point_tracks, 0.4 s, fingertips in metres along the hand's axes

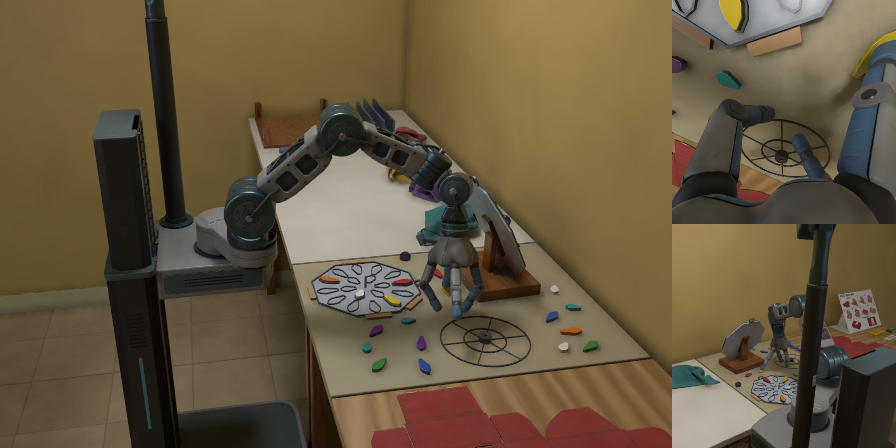R 258 180 1633, -1 98 18, 100 2 -5, 40, tips 0 -29 158, 124 0 138, 0 30 157, -124 0 138. Base. Camera 884, 0 -91 -42
0: (452.4, 251.2, 1.611)
1: (436.8, 303.0, 1.634)
2: (463.6, 303.8, 1.631)
3 thumb: (0.000, -0.029, 0.158)
4 index: (0.124, 0.000, 0.138)
5 middle: (0.000, 0.030, 0.157)
6 ring: (-0.124, 0.000, 0.138)
base: (0.000, 0.000, 0.000)

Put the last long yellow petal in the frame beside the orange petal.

0: (446.9, 262.5, 1.578)
1: (431.0, 315.2, 1.601)
2: (458.6, 316.0, 1.597)
